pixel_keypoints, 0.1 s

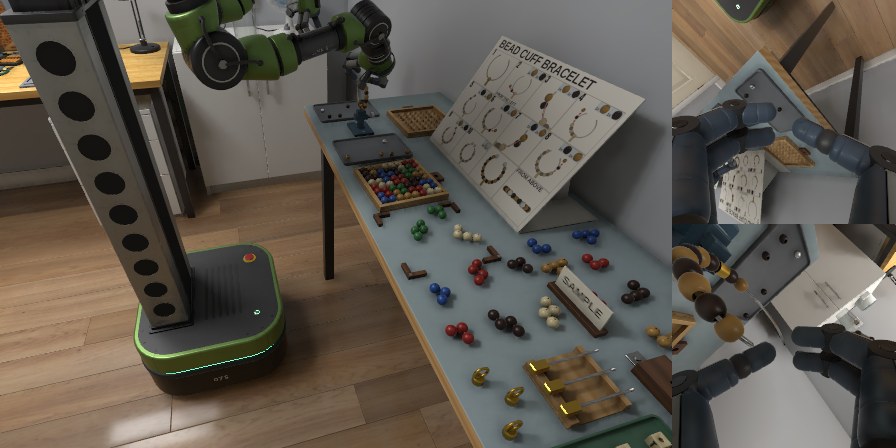R 66 -406 1074, -30 -1 95, -86 -43 -28, 12, tips 0 -15 129, 12 14 131, -12 14 130. L -74 -593 1273, 12 98 18, 52 -21 83, 13, tips 0 15 130, 12 -15 131, -12 -14 131. Base. Camera 1308, 0 -77 -63

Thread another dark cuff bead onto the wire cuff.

R541246476527277478520270480t500500501i500500500m500500500 L472172500478232497475229503t500500500i500500500m500500500 B500500500
